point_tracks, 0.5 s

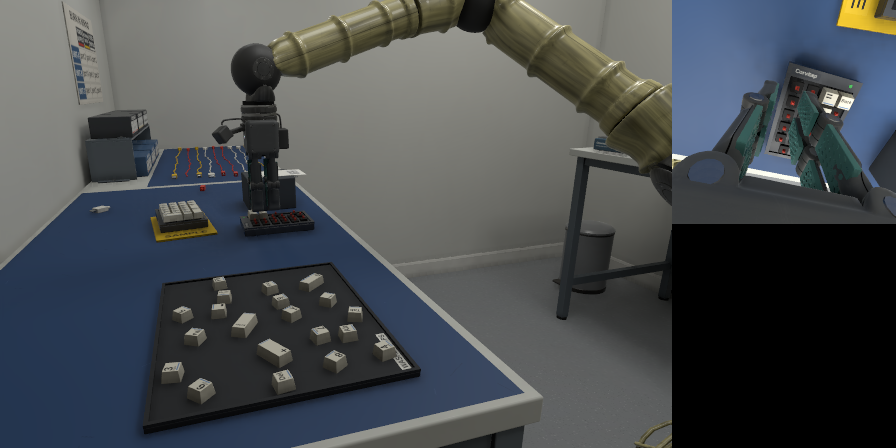R -135 -47 860, 2 96 29, -27 -27 92, 24. Camera 1129, -1 -96 -28
0: (259.4, 133.6, 0.825)
1: (264.9, 200.8, 0.840)
2: (262.0, 195.7, 0.880)

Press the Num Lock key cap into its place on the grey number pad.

0: (239.5, 143.9, 0.677)
1: (245.7, 225.4, 0.691)
2: (245.3, 217.7, 0.732)
